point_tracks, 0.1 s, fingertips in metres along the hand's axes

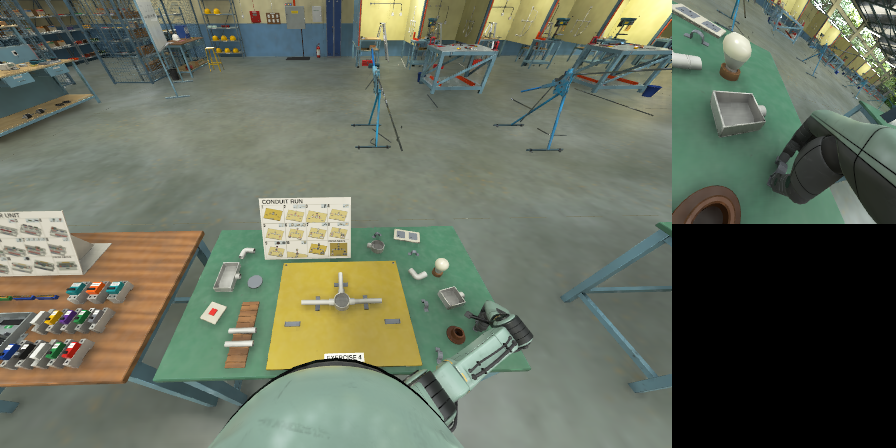R 551 382 863, 0 71 71, 62 -56 56, 10, tips 20 36 148, 21 75 150, 8 54 77, -13 50 69. Base. Head 0 45. Camera 891, 0 -71 -71
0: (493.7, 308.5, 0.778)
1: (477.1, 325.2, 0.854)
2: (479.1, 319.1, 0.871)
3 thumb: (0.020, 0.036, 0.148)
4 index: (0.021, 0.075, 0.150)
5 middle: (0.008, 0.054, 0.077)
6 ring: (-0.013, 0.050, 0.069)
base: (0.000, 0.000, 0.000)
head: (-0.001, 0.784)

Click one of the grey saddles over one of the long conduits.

0: (494.7, 307.6, 0.773)
1: (478.3, 323.5, 0.852)
2: (479.6, 319.3, 0.863)
3 thumb: (0.021, 0.046, 0.146)
4 index: (0.022, 0.065, 0.147)
5 middle: (0.008, 0.054, 0.076)
6 ring: (-0.014, 0.052, 0.068)
